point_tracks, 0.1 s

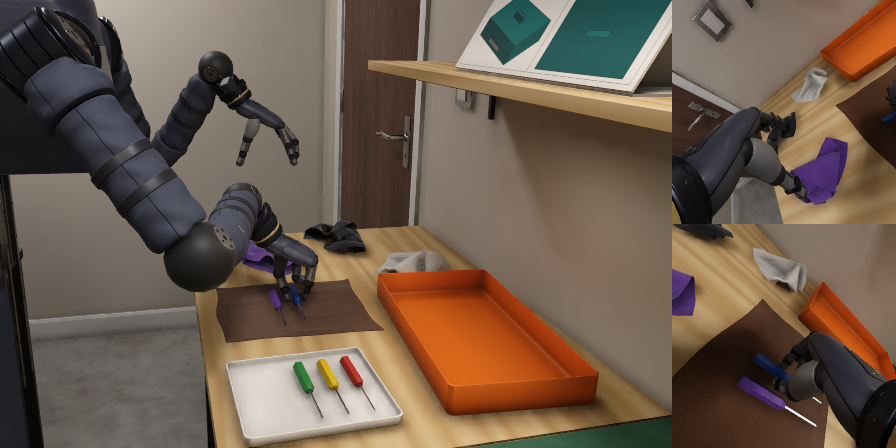R -78 138 1280, -2 96 28, 96 -6 28, 5, tips 16 33 124, 15 61 125, 7 45 63, -10 43 56, -22 42 51. L -151 -140 1445, -2 96 28, -98 4 -20, 96, tips 15 12 123, 21 -106 124, 4 -106 125, -13 -107 122, -28 -104 102. Base. Camera 520, 2 -96 -28
0: (295.2, 235.0, 1.246)
1: (288.6, 294.3, 1.276)
2: (301.1, 293.2, 1.283)
3: (0.016, 0.033, 0.124)
4: (0.015, 0.061, 0.125)
5: (0.007, 0.045, 0.063)
6: (-0.010, 0.043, 0.056)
7: (-0.022, 0.042, 0.051)
10: (265.6, 104.3, 1.411)
11: (239.5, 159.9, 1.433)
12: (292.3, 158.9, 1.457)
13: (0.015, 0.012, 0.123)
14: (0.021, -0.106, 0.124)
15: (0.004, -0.106, 0.125)
16: (-0.013, -0.107, 0.122)
17: (-0.028, -0.104, 0.102)
base: (0.000, 0.000, 0.000)

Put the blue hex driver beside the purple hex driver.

0: (295.0, 235.8, 1.246)
1: (289.7, 295.0, 1.277)
2: (299.7, 294.0, 1.283)
3: (0.017, 0.044, 0.121)
4: (0.017, 0.050, 0.122)
6: (-0.011, 0.042, 0.056)
10: (265.6, 104.3, 1.411)
11: (239.5, 159.9, 1.434)
12: (292.3, 158.9, 1.457)
